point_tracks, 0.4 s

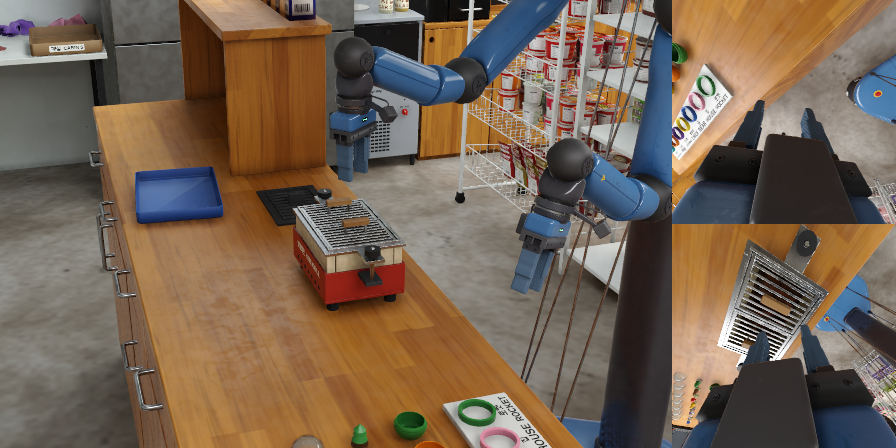R 34 -105 1768, 0 92 40, 54 -34 77, 46. L 330 103 1562, -28 94 18, 54 0 84, 54. Base. Camera 839, 0 -92 -40
0: (352.6, 110.0, 1.720)
1: (343.1, 174.4, 1.743)
2: (361.1, 164.5, 1.794)
10: (549.1, 217.2, 1.540)
11: (534.2, 281.7, 1.593)
12: (518.6, 284.1, 1.531)
base: (0.000, 0.000, 0.000)

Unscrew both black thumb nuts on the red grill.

0: (338.4, 111.2, 1.767)
1: (322.9, 171.0, 1.804)
2: (354.0, 167.0, 1.825)
10: (495.2, 192.4, 1.553)
11: (488.9, 261.4, 1.587)
12: (456.7, 254.0, 1.562)
